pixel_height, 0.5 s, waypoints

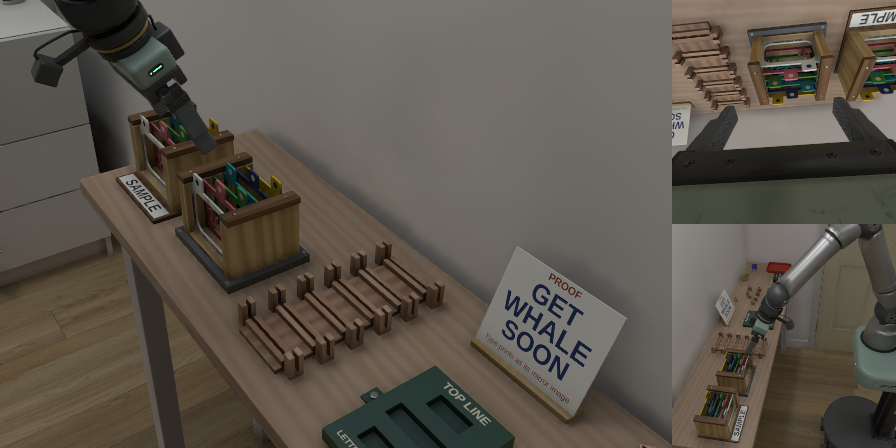R -176 384 763, 34 90 25, -58 0 81, 110. Camera 612, 1 57 82, 100 -2 0

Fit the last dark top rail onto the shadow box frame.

done
